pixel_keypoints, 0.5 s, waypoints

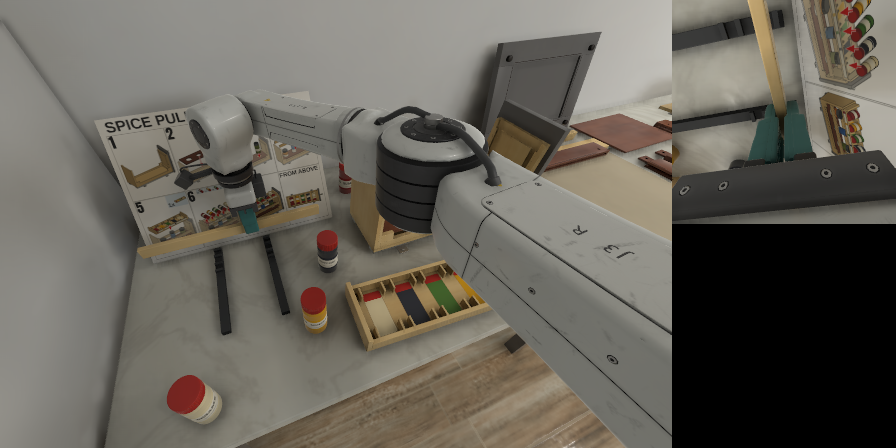R -184 1 591, 0 69 72, -35 -68 65, 9. Base. Head -20 46. Camera 501, 0 -69 -72

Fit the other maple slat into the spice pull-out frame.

R391325286410426331409416324 B500500500 E500500
